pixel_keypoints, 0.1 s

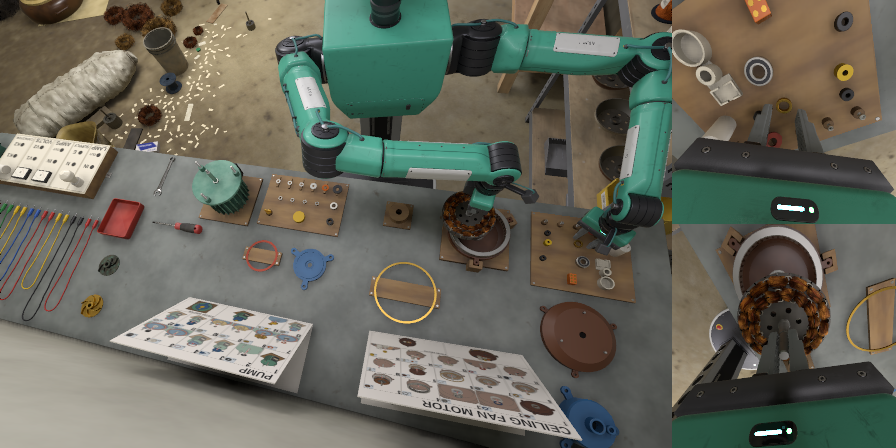R 370 -49 885, 11 37 92, -37 87 -31, 12. L 725 47 962, 11 38 92, -67 -65 35, 31. Base. Camera 1810, -12 -38 -92

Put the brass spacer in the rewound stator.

R666449504651476501649485506 L772499500
